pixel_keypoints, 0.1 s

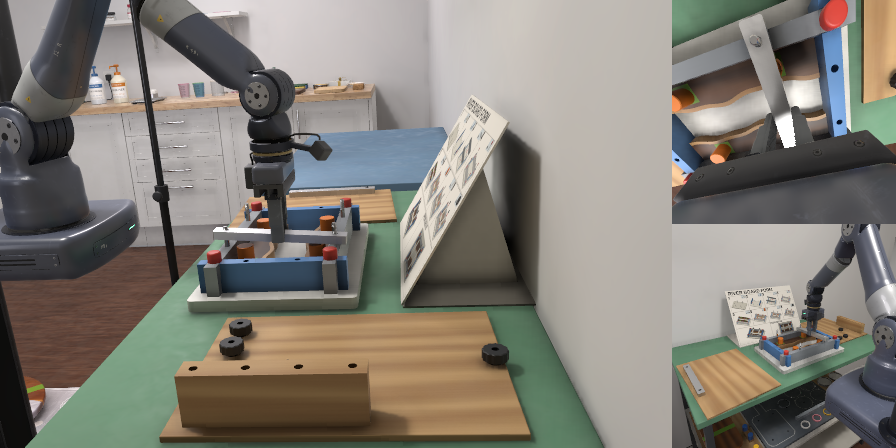R -92 13 998, 5 95 30, -9 30 -95, 24. Base. Camera 379, -7 -96 -28

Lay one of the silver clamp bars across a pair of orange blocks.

R437408504444512491443518513 B500500500
